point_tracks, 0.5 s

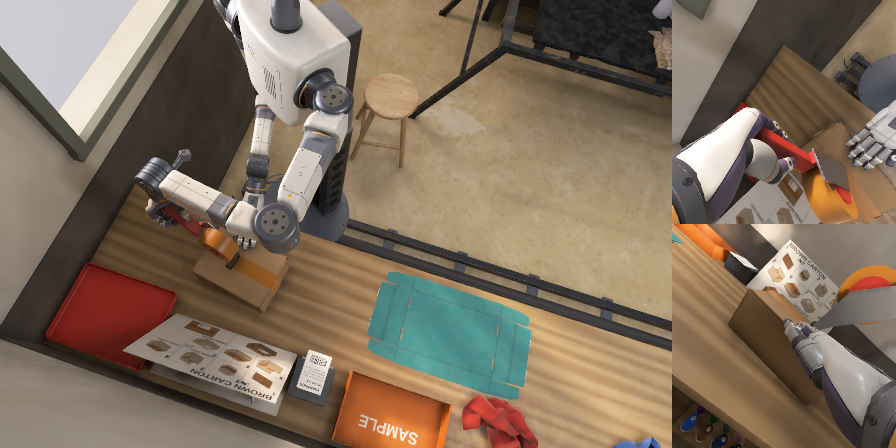R -276 19 1474, -11 68 73, -11 72 -69, 30, tips 55 104 74, 27 143 97, 4 154 101, -18 145 97, -40 123 85. L -435 -20 1202, 34 62 70, 81 19 -56, 16, tips 14 -29 123, 19 -60 125, 5 -61 126, -12 -50 119, -28 -56 109. Base. Camera 2241, 6 -38 -92
0: (254.6, 204.1, 1.387)
1: (257.2, 223.5, 1.491)
2: (253.8, 233.9, 1.457)
3: (0.055, 0.104, 0.074)
4: (0.027, 0.143, 0.097)
5: (0.004, 0.154, 0.101)
6: (-0.018, 0.145, 0.097)
7: (-0.040, 0.123, 0.085)
10: (154.5, 186.9, 1.118)
11: (185.5, 217.0, 1.192)
12: (177.8, 214.6, 1.213)
13: (0.014, -0.029, 0.123)
14: (0.019, -0.060, 0.125)
15: (0.005, -0.061, 0.126)
16: (-0.012, -0.050, 0.119)
17: (-0.028, -0.056, 0.109)
base: (0.000, 0.000, 0.000)

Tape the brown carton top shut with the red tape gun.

0: (254.3, 205.8, 1.393)
1: (256.9, 225.2, 1.496)
2: (254.6, 232.7, 1.473)
4: (0.027, 0.140, 0.100)
5: (0.003, 0.141, 0.113)
6: (-0.018, 0.143, 0.100)
7: (-0.040, 0.122, 0.085)
10: (135.3, 176.6, 1.127)
11: (165.2, 206.4, 1.207)
12: (160.8, 205.1, 1.219)
13: (0.025, -0.068, 0.105)
14: (0.020, -0.038, 0.115)
15: (0.005, -0.046, 0.118)
